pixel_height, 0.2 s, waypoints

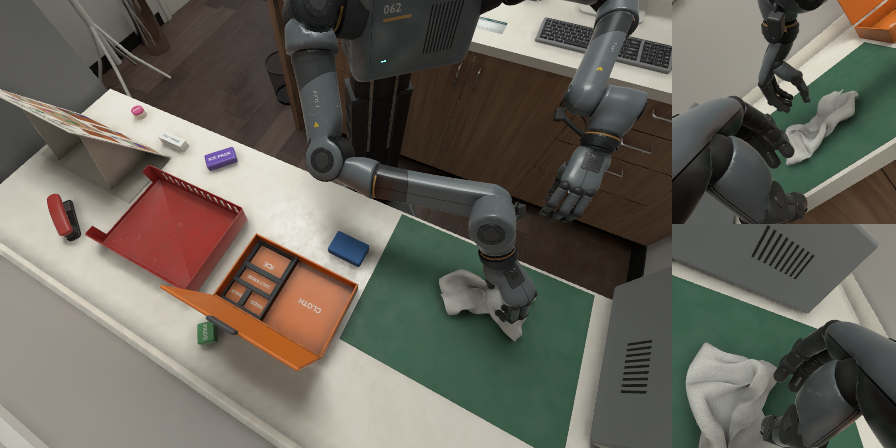R 321 706 175, 1 100 -1, 55 -1 -84, 35, tips 17 21 123, 26 73 125, 6 72 124, -15 73 121. L 452 652 365, -12 97 -23, 44 26 86, 36, tips 17 -21 123, 26 -73 125, 6 -73 125, -15 -73 121. Base. Camera 800, -5 89 45, 100 5 0

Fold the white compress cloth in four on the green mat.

R483290095501531500499t500500500i500500500m500500500r500500500 L549204148500500500499t500500500i500501500r500500500 B500500500
